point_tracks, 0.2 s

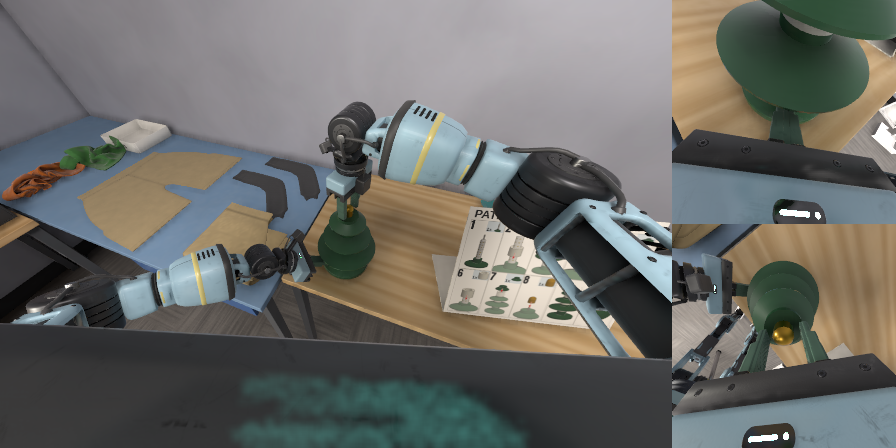R 32 -39 565, 1 65 76, 61 -61 51, 43. L -32 116 700, 75 11 65, 42 68 -60, 0. Base. Head 3 49. Camera 1432, 0 -66 -75
0: (349.4, 167.4, 0.474)
1: (340.2, 214.6, 0.549)
2: (354.5, 200.5, 0.582)
10: (291.1, 260.2, 0.622)
11: (326.1, 262.7, 0.694)
12: (323.6, 257.7, 0.706)
base: (0.000, 0.000, 0.000)
head: (0.051, 0.850)

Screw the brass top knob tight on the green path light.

0: (349.8, 167.6, 0.476)
1: (345.1, 216.3, 0.547)
2: (349.8, 199.0, 0.587)
10: (291.8, 261.3, 0.627)
11: (326.2, 264.0, 0.700)
12: (323.7, 259.1, 0.712)
